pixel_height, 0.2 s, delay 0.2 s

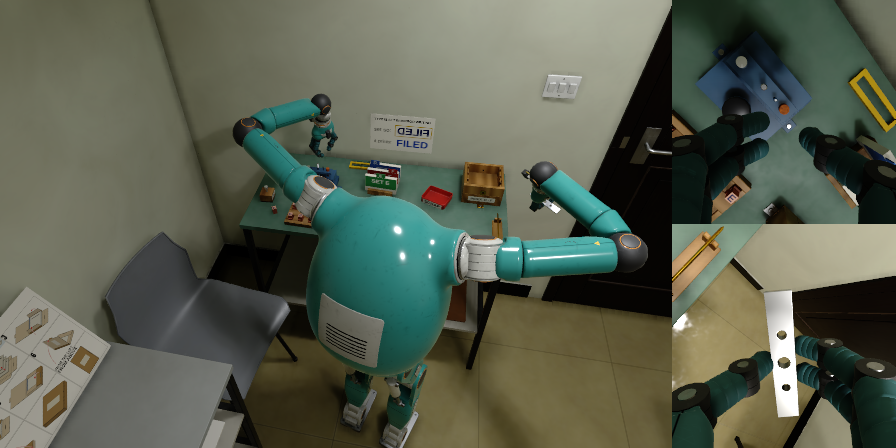R 624 1032 1113, 37 83 43, 71 -55 44, 13, tips 0 -16 145, 12 14 147, -12 15 147. L -90 1067 1480, -1 97 22, 83 -12 55, 22, tips 0 20 146, 12 -19 146, -12 -19 146. Base. Camera 1257, -3 70 71, 100 4 0

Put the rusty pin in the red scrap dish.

R544200225500500500487t500509496i500492497m500493498 L324151178491451491501t500500500i500500500m500500500 B500500500
